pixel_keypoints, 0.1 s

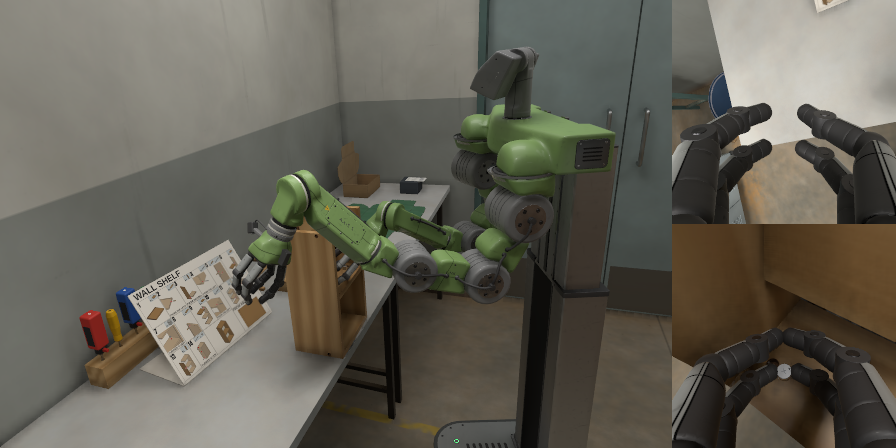R -22 152 1354, -71 70 7, -23 -33 92, 0, tips 19 -7 146, 18 6 146, -18 13 147, -18 -13 147. L -184 152 1014, -43 86 27, 62 7 78, 21, tips 19 19 147, 18 -18 147, -18 -19 147, -18 19 147. Base. Camera 862, -8 -93 -35

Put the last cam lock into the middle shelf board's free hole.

R520537502491582502490577502t500502499i500497499m500494498r500507498 L437533500423601502407603497t500499500i500500500m500499500r500500500 B500500500
